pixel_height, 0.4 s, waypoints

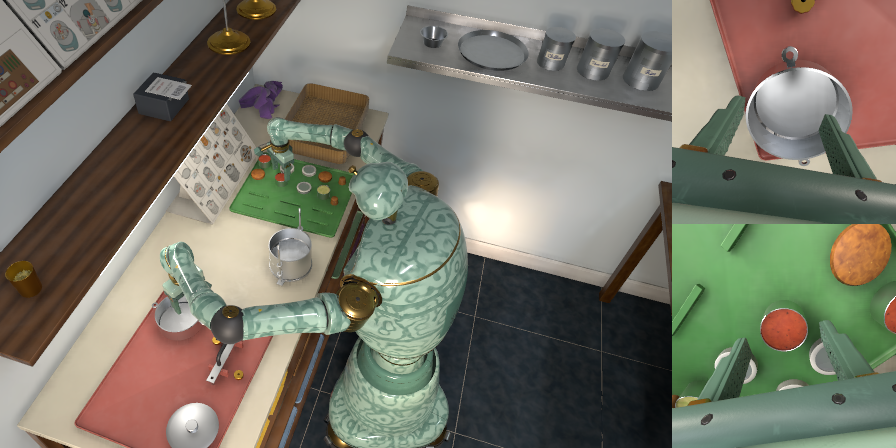R -155 1494 1563, 0 100 -1, -62 0 78, 68. L -387 1435 934, 0 100 -1, -67 -1 -75, 74. Base. Camera 1556, 3 75 66, 100 -4 0

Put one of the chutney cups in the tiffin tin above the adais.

R280177027 L188300121500500500500 B500500500
